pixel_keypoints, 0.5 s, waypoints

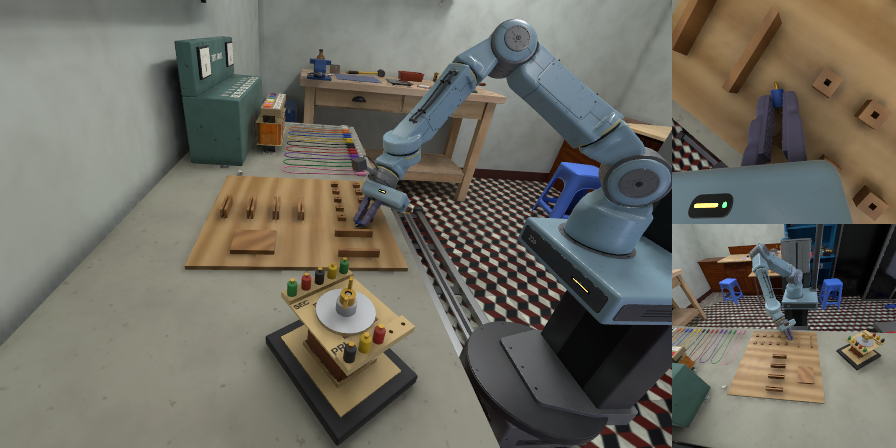R 54 -13 727, -51 85 -13, -77 -38 51, 10. Base. Camera 377, 9 -86 -51

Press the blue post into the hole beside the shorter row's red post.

R553414460528486468522479458 B500500500
